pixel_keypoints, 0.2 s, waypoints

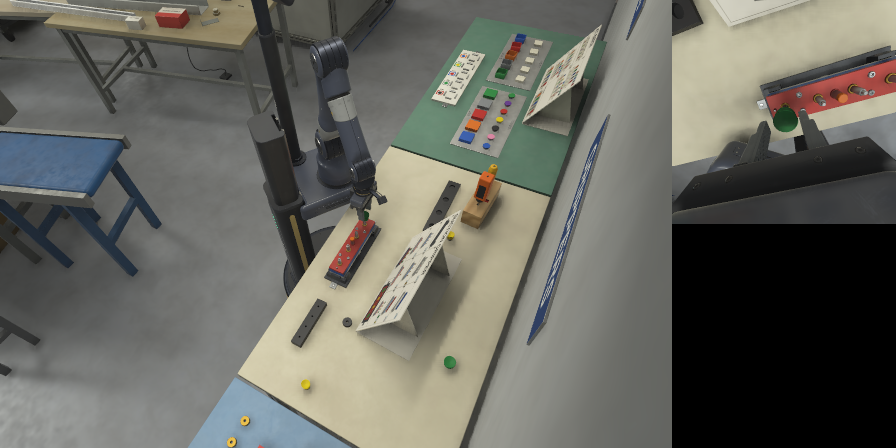R 101 -42 1529, 9 58 81, -49 73 -48, 43. Base. Camera 1356, -9 -59 -81

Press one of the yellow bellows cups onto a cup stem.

R533440493539463496529485492 B500500500
